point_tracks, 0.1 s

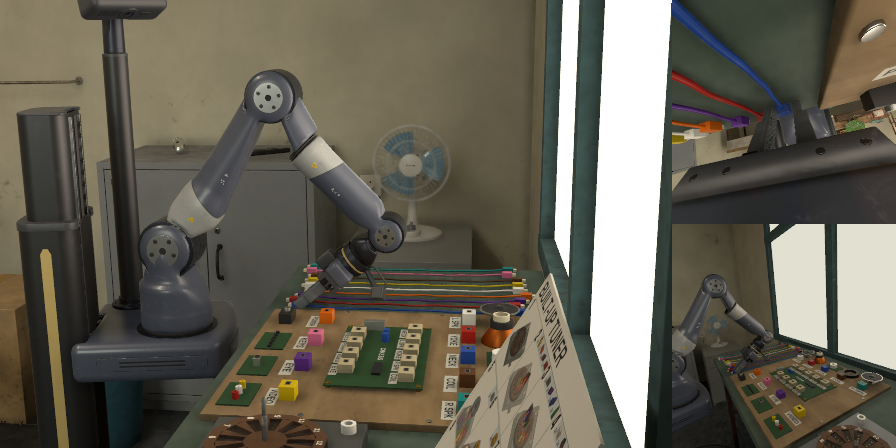R -65 152 1731, -74 61 29, -19 22 -96, 24. Base. Camera 1317, -2 -98 -22
0: (346.8, 263.4, 1.697)
1: (304.7, 296.2, 1.752)
2: (299.8, 302.9, 1.710)
base: (0.000, 0.000, 0.000)

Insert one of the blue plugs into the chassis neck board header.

0: (345.9, 264.6, 1.696)
1: (302.3, 298.7, 1.741)
2: (300.0, 301.8, 1.722)
